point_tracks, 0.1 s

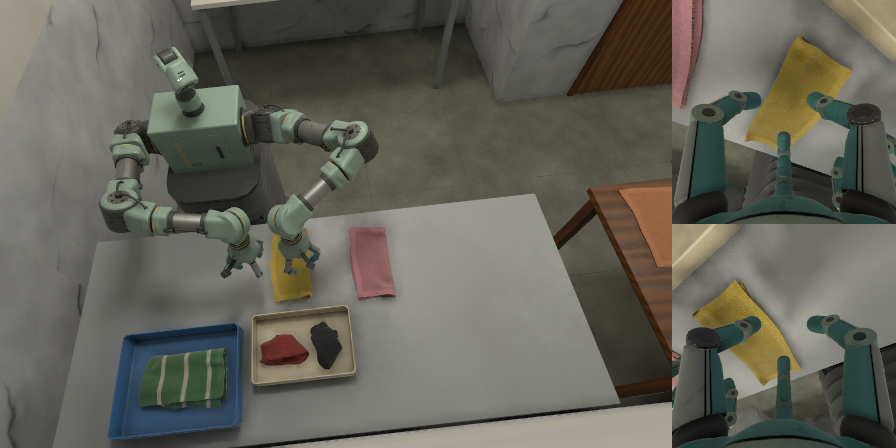R -259 126 1208, 5 52 85, -57 -69 45, 60, tips 0 -38 147, 33 19 147, -33 19 147. L -112 112 1210, 7 52 85, -42 79 -44, 60, tips 0 38 147, 33 -19 146, -33 -19 147. Base. Camera 2029, -5 -48 -88
0: (241.6, 245.5, 1.106)
1: (257.5, 273.4, 1.190)
2: (245.2, 254.5, 1.226)
3: (0.000, -0.038, 0.147)
4: (0.033, 0.019, 0.147)
5: (-0.033, 0.019, 0.147)
10: (292.6, 240.7, 1.107)
11: (292.8, 270.0, 1.192)
12: (304.7, 248.7, 1.227)
13: (0.000, 0.038, 0.147)
14: (0.033, -0.019, 0.146)
15: (-0.033, -0.019, 0.147)
base: (0.000, 0.000, 0.000)

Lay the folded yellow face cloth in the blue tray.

0: (251.1, 242.2, 1.133)
1: (266.5, 268.6, 1.220)
2: (254.1, 249.9, 1.254)
5: (-0.032, 0.019, 0.147)
10: (299.2, 237.6, 1.134)
11: (298.5, 265.4, 1.222)
12: (309.8, 244.4, 1.256)
